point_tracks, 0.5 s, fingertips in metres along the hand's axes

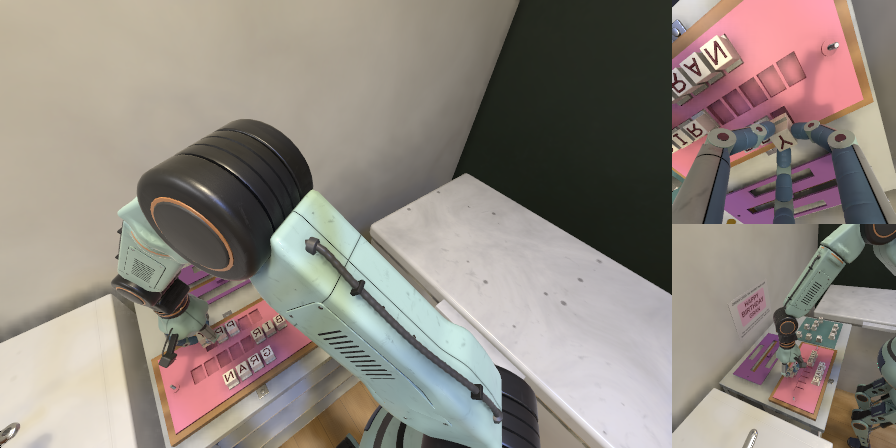R -312 259 649, 0 68 74, -91 -31 29, 23, tips 0 -20 146, 15 9 145, -18 10 146. Base. Camera 1544, 0 -68 -73
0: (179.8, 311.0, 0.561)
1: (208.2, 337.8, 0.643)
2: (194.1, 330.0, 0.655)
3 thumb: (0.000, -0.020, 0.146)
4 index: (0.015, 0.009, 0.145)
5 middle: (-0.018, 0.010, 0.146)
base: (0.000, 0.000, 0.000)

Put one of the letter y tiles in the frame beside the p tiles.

0: (181.7, 312.8, 0.567)
1: (206.9, 337.7, 0.651)
2: (197.6, 332.6, 0.659)
3 thumb: (0.000, -0.015, 0.144)
4 index: (0.012, 0.007, 0.144)
5 middle: (-0.013, 0.005, 0.143)
